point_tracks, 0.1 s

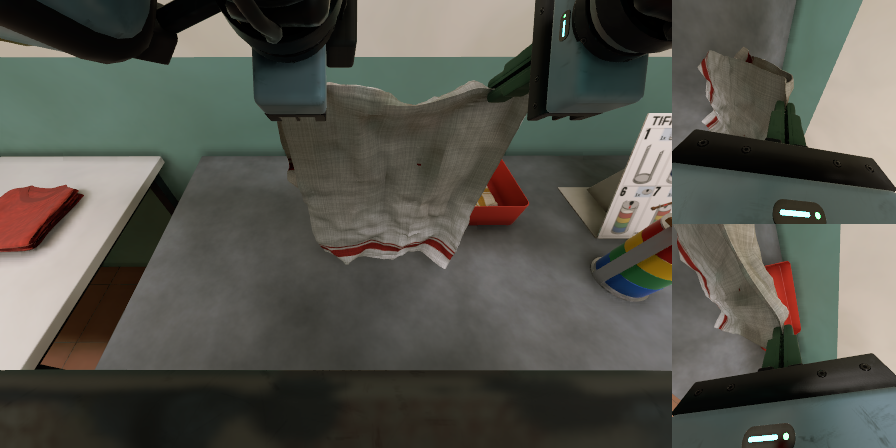R 185 -151 288, 0 -11 99, -1 -99 -11, 3. L -31 -150 282, 0 -13 99, 0 -99 -13, 2. Base. Head 0 52. Camera 560, 0 -62 -79
0: (619.0, 11.2, 0.169)
1: (500.9, 97.5, 0.290)
2: (502.1, 76.1, 0.287)
10: (285.9, 9.2, 0.163)
11: (306.0, 73.8, 0.280)
12: (306.3, 95.3, 0.283)
base: (0.000, 0.000, 0.000)
head: (0.001, 0.906)

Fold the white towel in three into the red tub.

0: (640.5, 25.5, 0.172)
1: (514.4, 106.5, 0.292)
2: (516.0, 82.6, 0.289)
10: (313.2, 23.6, 0.164)
11: (321.7, 82.7, 0.282)
12: (321.9, 102.1, 0.285)
